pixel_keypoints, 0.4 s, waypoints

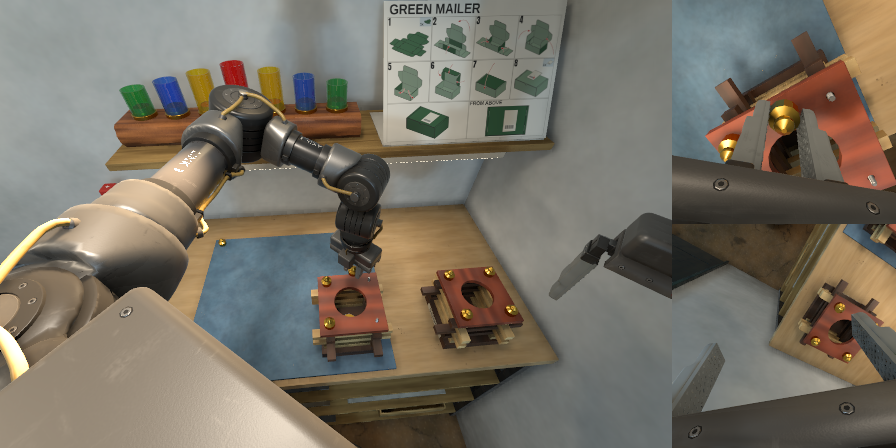R 319 109 309, 0 70 72, -73 -49 47, 110. L 43 115 694, 0 62 78, 79 48 -38, 25. Base. Head 32 46. Camera 766, 0 -70 -72

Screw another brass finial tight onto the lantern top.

R875545501855705501717591501 L533527492534580482523568481 B500500500
